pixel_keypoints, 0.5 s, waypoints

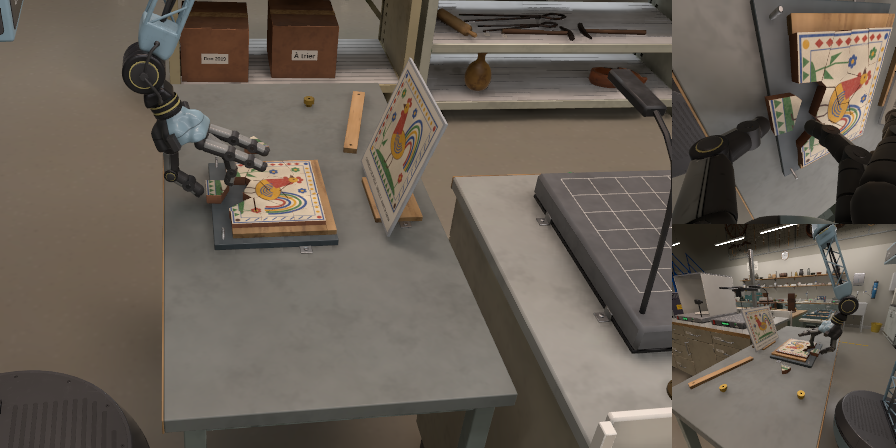R -262 -86 1740, 37 76 54, 93 -29 -23, 47, tips 0 -31 175, 30 126 155, 0 39 178, -30 126 155. Base. Camera 1013, 7 -81 -58

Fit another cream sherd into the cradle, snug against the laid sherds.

R368362509379441509409424509t500502501m500500500r500499501
